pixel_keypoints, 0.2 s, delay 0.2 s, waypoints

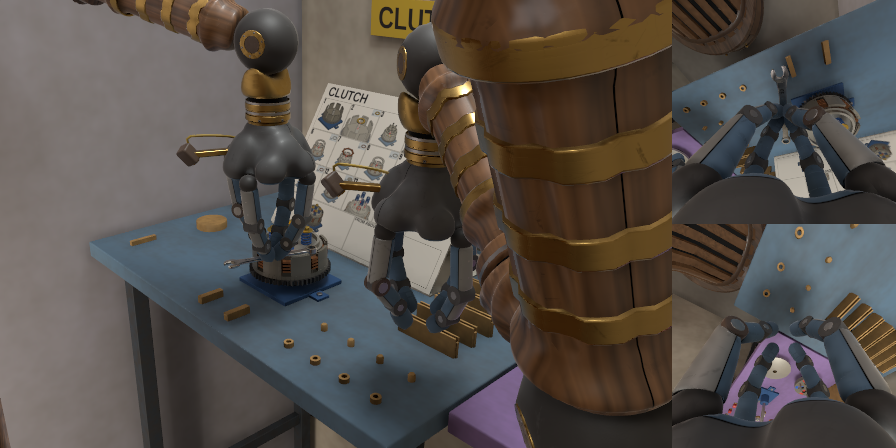R 101 99 775, -1 93 36, 86 -18 48, 29, tips 0 -25 179, 25 0 179, 0 24 178, -25 0 179. L -93 31 946, -2 93 36, -92 -15 36, 1, tips 0 9 181, 11 -2 181, 0 -12 180, -12 1 181. Base. Camera 1307, 1 -93 -36

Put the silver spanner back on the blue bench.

R590481500569631502600618499t500501499i499500500m500500500r501500500 L405421489402543484414542495t500484491i478502487m499522487r521499487 B500500500
